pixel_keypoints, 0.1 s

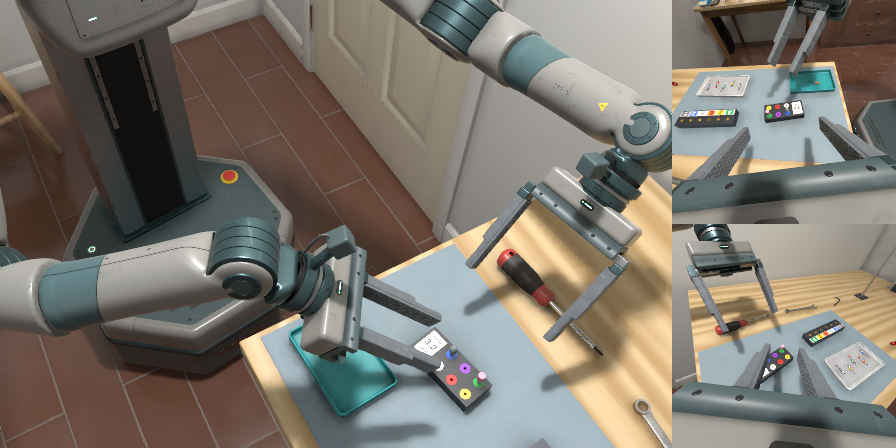R 112 142 819, 81 41 43, -10 81 -58, 50. L 235 94 887, -56 77 31, -63 -64 44, 128. Camera 881, 2 -58 -82

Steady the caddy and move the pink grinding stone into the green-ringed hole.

done
